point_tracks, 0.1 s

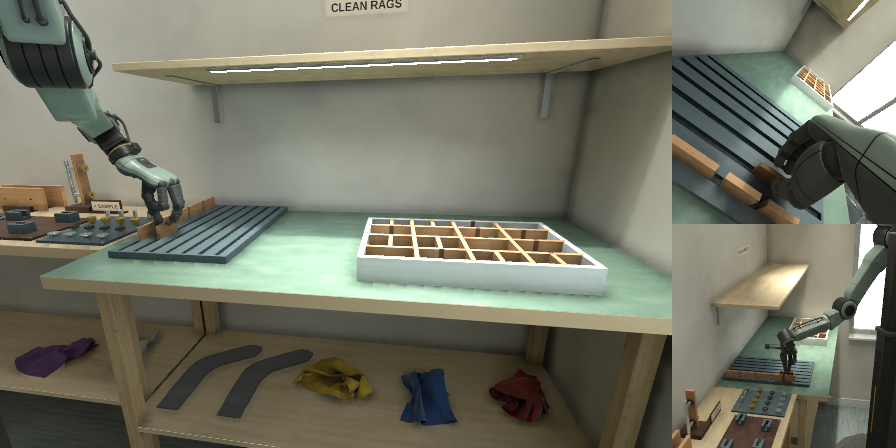R -443 -17 897, 2 96 27, 99 3 -16, 15, tips 19 39 148, 31 74 150, 8 74 150, -14 48 79. Base. Camera 295, -2 -96 -28
0: (156.5, 169.9, 0.865)
1: (157.8, 216.3, 0.900)
2: (170.2, 216.6, 0.895)
3: (0.019, 0.039, 0.148)
4: (0.031, 0.074, 0.150)
5: (0.008, 0.074, 0.150)
6: (-0.014, 0.048, 0.079)
base: (0.000, 0.000, 0.000)

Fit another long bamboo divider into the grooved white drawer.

0: (157.3, 174.8, 0.868)
1: (158.6, 220.8, 0.904)
2: (170.8, 221.1, 0.898)
3: (0.019, 0.038, 0.148)
